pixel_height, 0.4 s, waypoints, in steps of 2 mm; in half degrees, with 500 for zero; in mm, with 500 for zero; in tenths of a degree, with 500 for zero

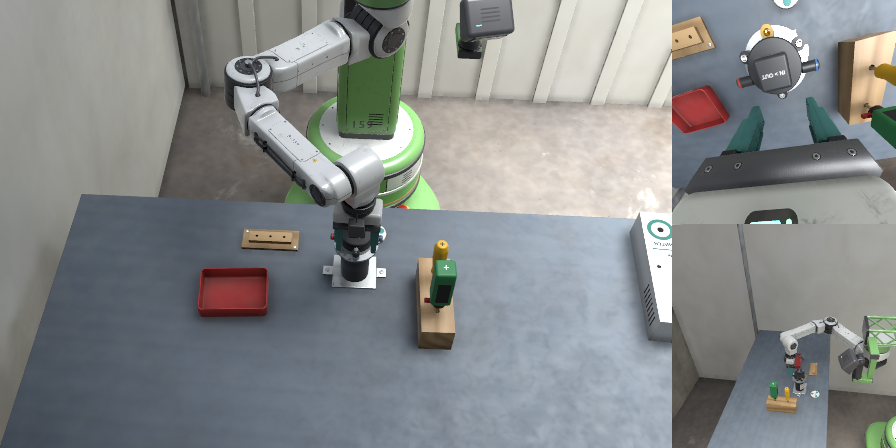R 65 1305 984, 1 100 -1, 100 -1 -9, 60. Base. Camera 2344, 1 78 62, 100 -2 0

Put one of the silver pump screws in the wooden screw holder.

R355249506501495501500 B500500500
